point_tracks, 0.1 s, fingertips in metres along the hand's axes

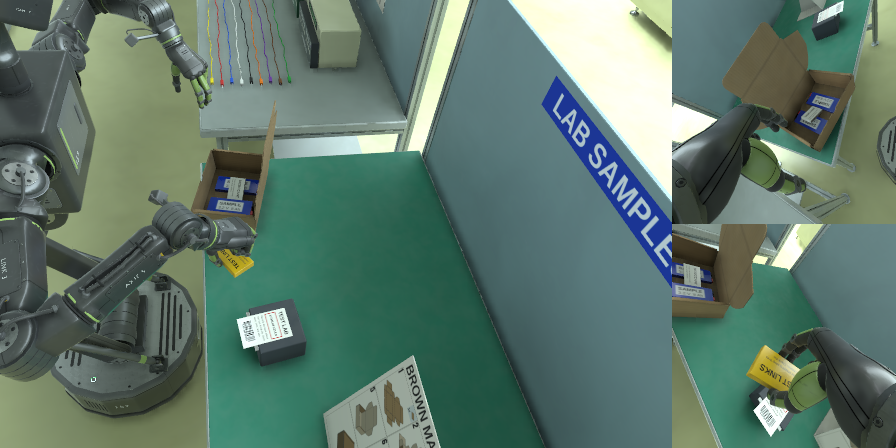R -223 64 1045, -9 63 77, 71 -50 49, 45, tips 16 17 124, 24 78 125, 7 77 125, -11 43 56, -22 42 51. L -404 -357 1365, -10 63 77, -82 -49 29, 81, tips 15 1 125, 24 -95 126, 6 -95 125, -10 -41 66, -21 -39 59. Base. Camera 1117, 10 -63 -77
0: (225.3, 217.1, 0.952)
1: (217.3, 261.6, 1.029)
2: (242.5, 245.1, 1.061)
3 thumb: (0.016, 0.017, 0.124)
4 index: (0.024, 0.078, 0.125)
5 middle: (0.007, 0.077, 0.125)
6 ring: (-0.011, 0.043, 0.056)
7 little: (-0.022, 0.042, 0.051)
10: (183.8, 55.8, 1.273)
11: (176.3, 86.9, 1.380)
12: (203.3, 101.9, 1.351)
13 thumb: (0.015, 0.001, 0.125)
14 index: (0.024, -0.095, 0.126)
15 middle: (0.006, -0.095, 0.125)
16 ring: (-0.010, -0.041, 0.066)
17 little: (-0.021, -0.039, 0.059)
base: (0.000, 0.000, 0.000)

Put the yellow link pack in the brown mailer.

0: (225.0, 216.4, 0.952)
1: (219.9, 259.0, 1.032)
2: (239.4, 246.3, 1.057)
3 thumb: (0.016, 0.029, 0.122)
4 index: (0.023, 0.072, 0.125)
5 middle: (0.006, 0.070, 0.123)
7 little: (-0.021, 0.041, 0.052)
10: (183.6, 55.5, 1.274)
11: (176.2, 86.7, 1.381)
12: (203.1, 101.7, 1.351)
13 thumb: (0.015, 0.001, 0.124)
14 index: (0.024, -0.094, 0.126)
base: (-0.029, 0.054, -0.062)
